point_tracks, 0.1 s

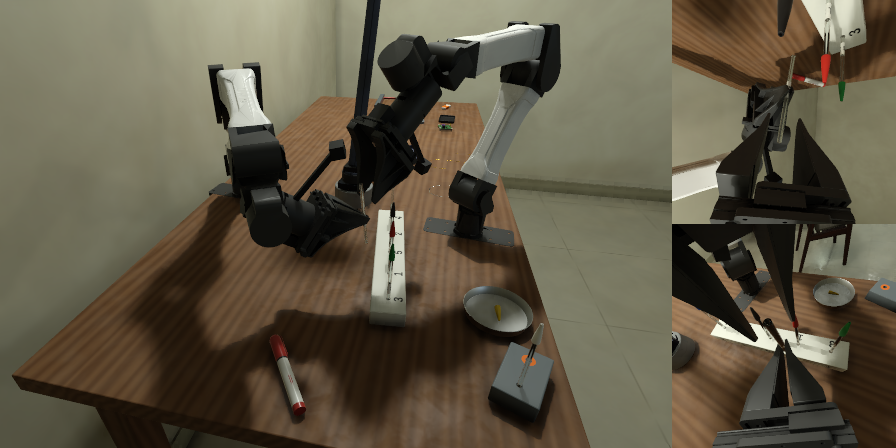R 46 -11 665, 81 34 48, 28 49 -83, 5. L 57 -52 650, -60 79 -6, 57 38 -73, 35. Camera 483, -1 -86 -52
0: (302.3, 189.9, 0.608)
1: (359.1, 213.4, 0.675)
2: (363.9, 220.2, 0.655)
10: (411.2, 136.6, 0.657)
11: (379.7, 197.8, 0.630)
12: (358.9, 187.2, 0.671)

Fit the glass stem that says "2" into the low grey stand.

0: (302.2, 190.0, 0.608)
1: (359.5, 214.0, 0.673)
2: (363.4, 219.6, 0.657)
10: (406.6, 141.0, 0.656)
11: (372.7, 201.3, 0.633)
12: (356.2, 192.5, 0.665)
